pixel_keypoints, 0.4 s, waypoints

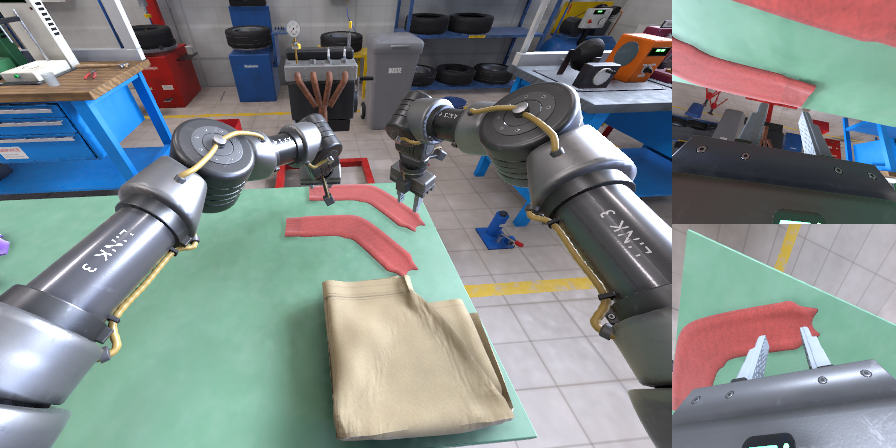R 212 -62 747, 13 62 78, 64 54 -54, 45. L -48 -124 806, -5 14 99, -100 5 -5, 45. Base. Head 0 45. Camera 1347, 0 -71 -71

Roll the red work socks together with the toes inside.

R572439544560474537577490539 L483433562
